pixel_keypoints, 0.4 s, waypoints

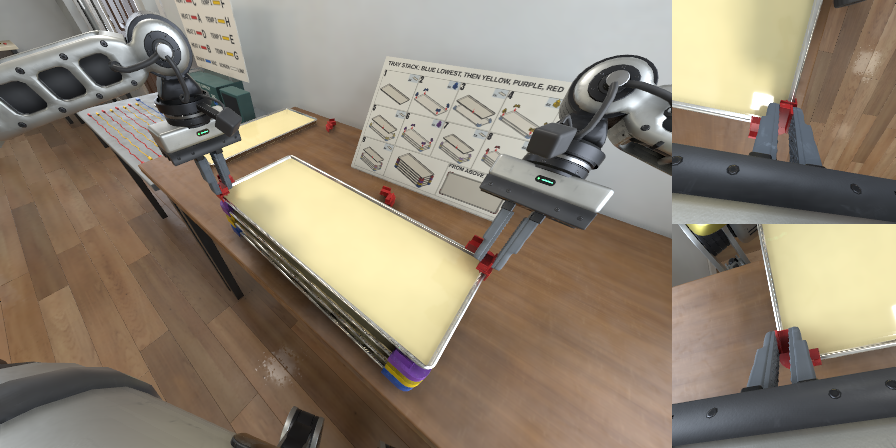R 209 43 319, -39 87 29, -73 -49 48, 12. L -215 -74 439, 1 70 72, -68 53 -51, 12. Base. Camera 1281, 0 -70 -71

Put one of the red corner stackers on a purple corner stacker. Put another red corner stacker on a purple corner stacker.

R704430517656557524642546506 L360348513382447517392440503 B500500500
